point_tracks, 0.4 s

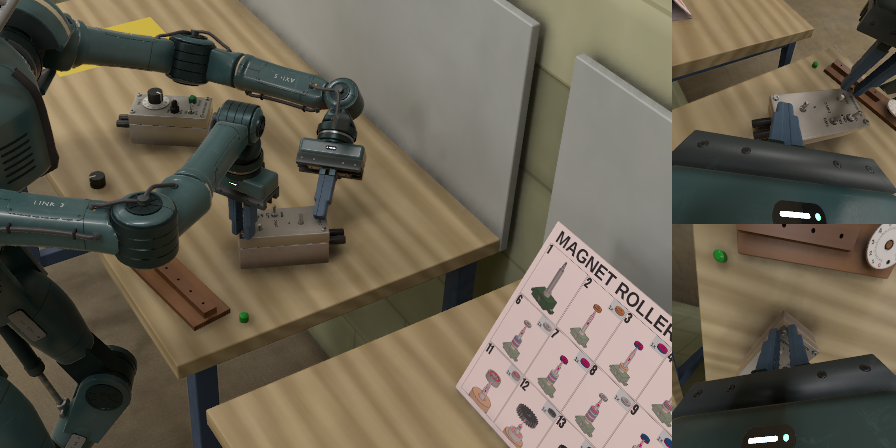R -152 7 1841, -3 78 62, -87 -33 37, 13. L -26 -21 1883, -19 93 -30, -98 -15 16, 0. Base. Camera 1247, 2 -78 -63
0: (240.7, 168.0, 1.766)
1: (251.1, 230.6, 1.834)
2: (234.1, 224.0, 1.847)
10: (333.2, 145.2, 1.919)
11: (313.7, 209.6, 1.884)
12: (325.3, 211.3, 1.881)
base: (0.000, 0.000, 0.000)

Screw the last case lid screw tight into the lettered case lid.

0: (241.0, 168.2, 1.767)
1: (249.5, 230.0, 1.837)
2: (236.4, 224.9, 1.847)
10: (333.0, 148.6, 1.923)
11: (313.3, 213.2, 1.891)
12: (324.9, 215.1, 1.887)
